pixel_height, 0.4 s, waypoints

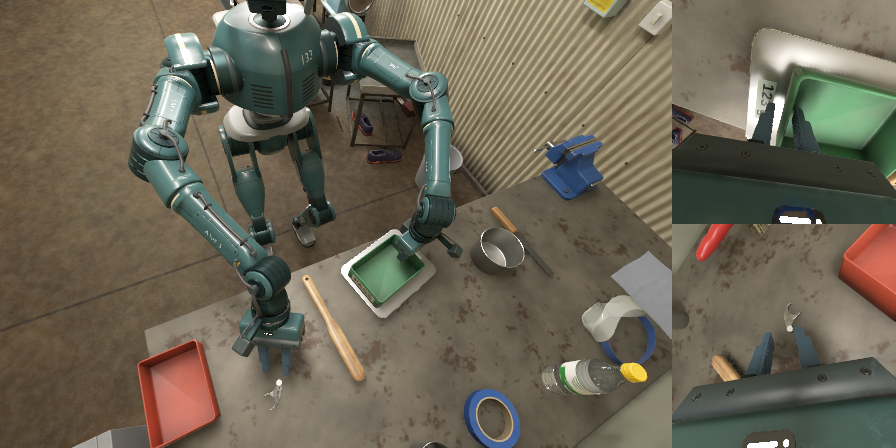R -43 679 65, 8 81 -58, -98 18 11, 30. L 268 724 347, 0 100 0, -78 0 -63, 25. Camera 765, 10 86 50, 99 -11 0

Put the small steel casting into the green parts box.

R276366084500500500500 L405252047500500500500
